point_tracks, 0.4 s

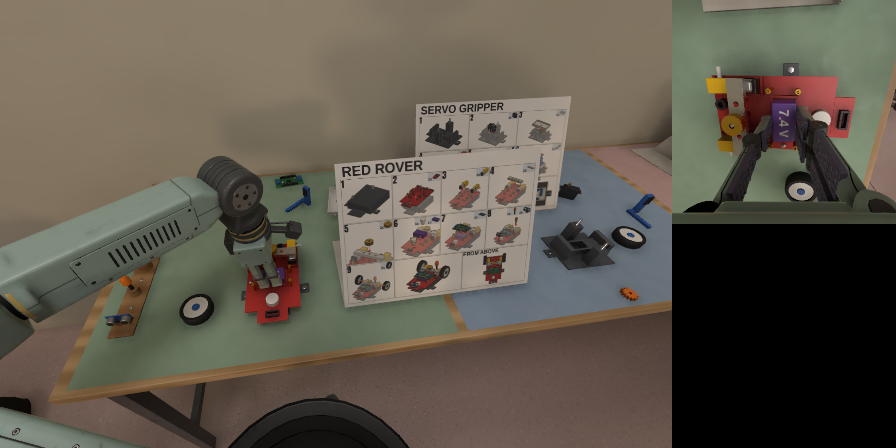R -138 99 611, 5 62 78, 14 77 -62, 29. Base. Head -8 45. Camera 573, 0 -71 -71
0: (253.0, 237.0, 0.517)
1: (268.4, 260.9, 0.626)
2: (268.5, 281.5, 0.595)
base: (0.000, 0.000, 0.000)
head: (-0.139, 0.784)

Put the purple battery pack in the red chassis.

0: (260.1, 232.3, 0.535)
1: (270.2, 264.4, 0.633)
2: (269.9, 278.8, 0.607)
